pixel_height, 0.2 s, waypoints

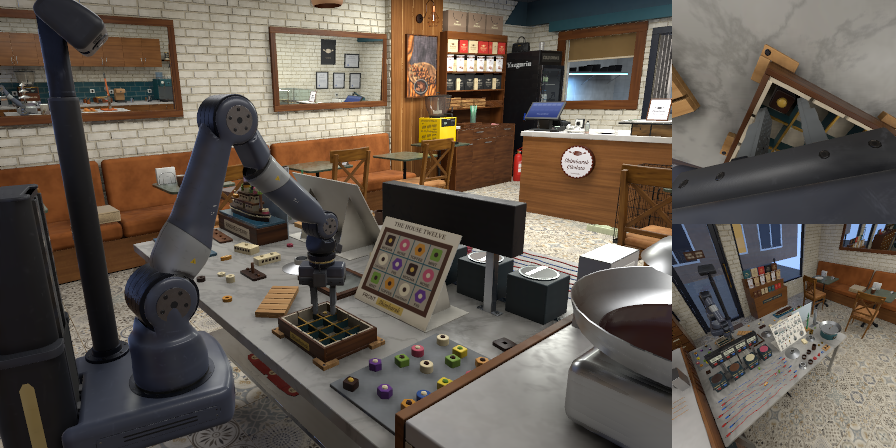R -46 518 1099, 1 100 0, 99 -1 -14, 33. Base. Camera 561, -1 26 97, 100 3 0

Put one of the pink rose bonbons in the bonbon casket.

R323307046 B500500500
